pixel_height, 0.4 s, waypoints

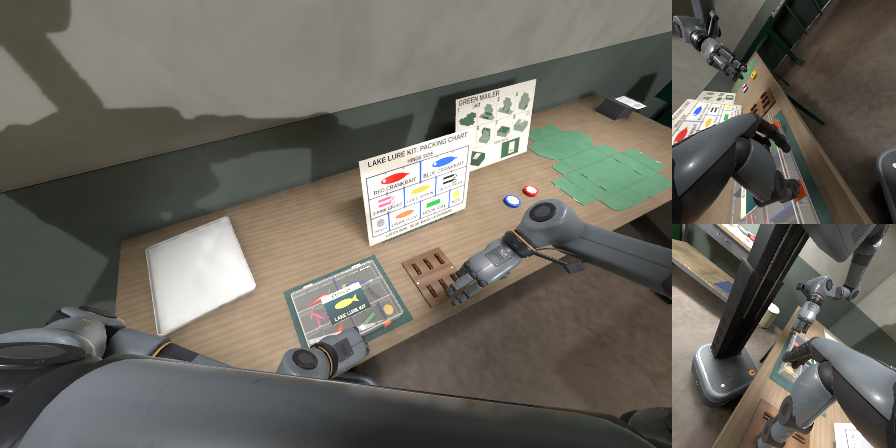R 332 574 220, -5 100 -5, -91 -7 -41, 96, tips 17 -13 122, 29 105 124, 6 107 125, -13 40 66. L 26 659 96, -7 98 20, -90 2 -43, 24, tips 16 -18 123, 26 -74 125, 6 -44 75, -13 -40 66. Base. Head 6 54. Camera 729, 0 81 58, 100 0 0

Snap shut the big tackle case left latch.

R470287155501499501500t500500500i501502499m500500500r500500500 L345350063500500500499t499500500i500500500m500500501r500500501 B500500500
